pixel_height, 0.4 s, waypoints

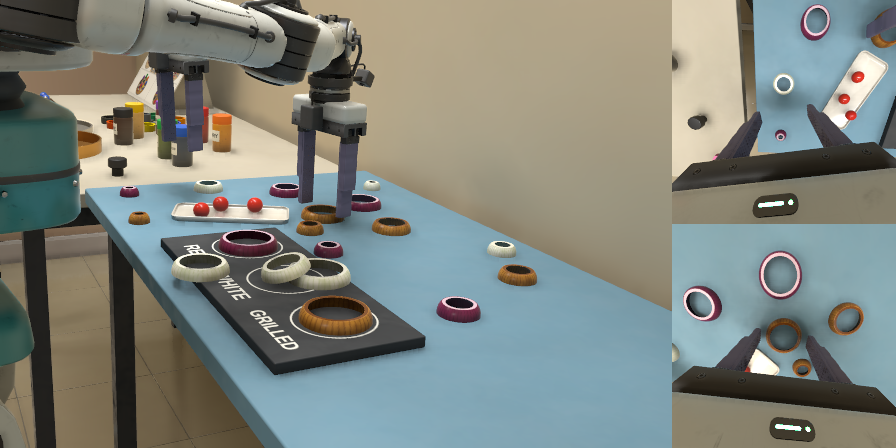R -1 335 1228, 0 100 0, 65 0 -76, 85. L -250 266 1338, 4 100 3, 62 0 -79, 85. Camera 361, 2 29 96, 100 -5 0

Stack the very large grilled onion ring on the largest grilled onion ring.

R323209013 L181138095
